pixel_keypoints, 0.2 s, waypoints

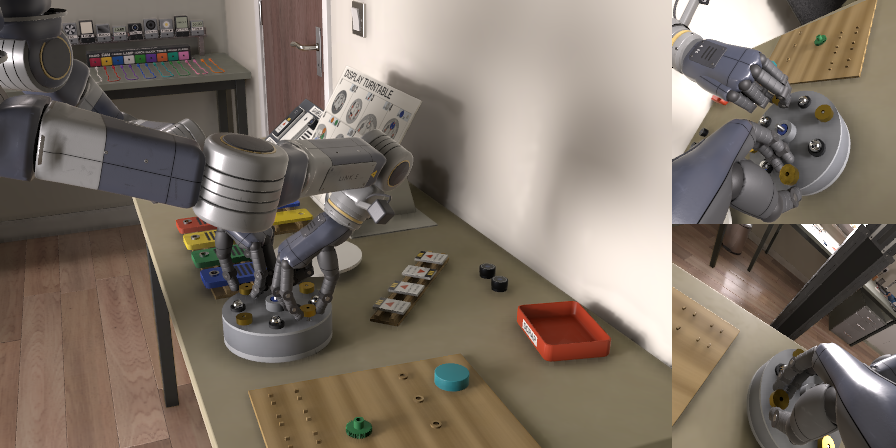R -40 120 1146, 2 93 36, -98 10 -19, 15, tips 15 32 124, 23 62 125, 6 62 124, -10 43 56, -22 41 51. L -139 95 1231, 2 93 37, -89 -15 43, 25, tips 15 -27 125, 24 -68 125, 6 -66 125, -10 -42 57, -22 -41 51. Base. Camera 596, -2 -93 -36

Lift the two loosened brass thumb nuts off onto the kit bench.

R469507500479620499465623501t502517494i499492498m500493497r500500500l500500500 L405482501402583506419598493t500501500i500500500m500498500r500501505l501502505 B500500500
